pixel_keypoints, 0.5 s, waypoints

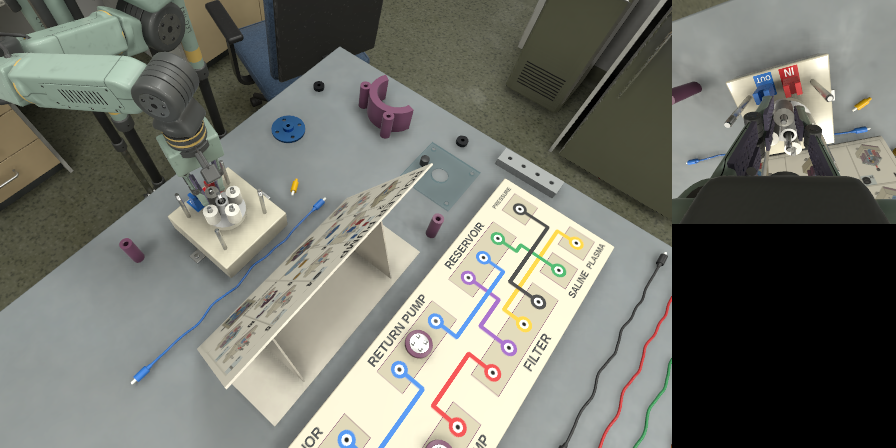R -237 -69 793, -3 48 88, 82 -49 29, 26. Base. Camera 783, 3 -47 -88

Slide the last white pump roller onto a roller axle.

R356383501358455498388434503 B500500500
